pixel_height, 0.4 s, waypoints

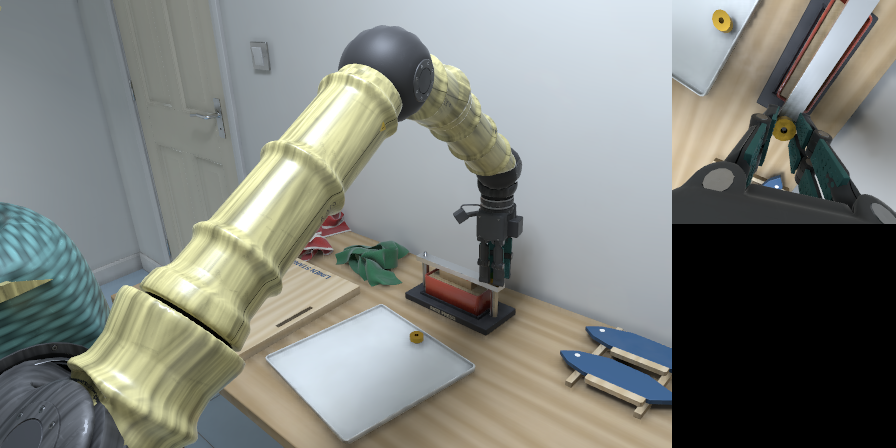R 280 603 1046, 0 100 0, 57 0 82, 25. Base. Camera 730, -4 41 91, 100 9 0

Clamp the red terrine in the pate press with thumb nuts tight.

R494271127499531500489 B500500500
